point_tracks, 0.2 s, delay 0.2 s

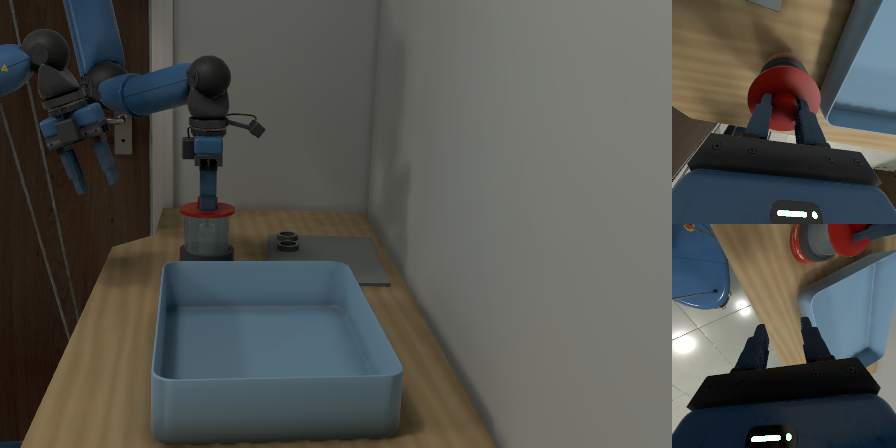R -403 -72 1473, 30 92 26, 95 -28 -11, 46. L -233 -43 1593, -5 96 26, 15 27 -95, 35. Base. Camera 561, 5 -96 -26
0: (68.7, 112.4, 1.442)
1: (77.4, 185.8, 1.477)
2: (113.7, 174.7, 1.470)
10: (207.6, 134.3, 1.562)
11: (207.0, 203.3, 1.568)
12: (206.6, 196.0, 1.619)
base: (0.000, 0.000, 0.000)

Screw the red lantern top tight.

0: (68.8, 112.5, 1.442)
1: (77.6, 185.9, 1.477)
2: (113.9, 174.8, 1.470)
10: (207.5, 134.9, 1.562)
11: (194.6, 203.7, 1.565)
12: (218.5, 196.7, 1.623)
